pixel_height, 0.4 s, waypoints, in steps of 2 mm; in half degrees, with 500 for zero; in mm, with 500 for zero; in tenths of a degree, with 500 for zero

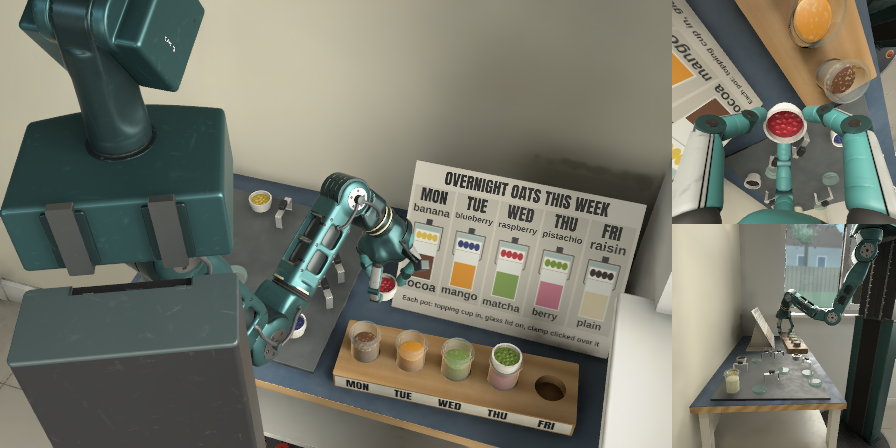R 64 1080 953, -1 100 0, -98 -1 -17, 47, tips 0 -31 152, 29 17 152, -27 16 152. Base. Camera 2012, -2 70 72, 100 2 0

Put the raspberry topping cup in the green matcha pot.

R442319471500509499485t500507498i491494497m510494496 B500500500
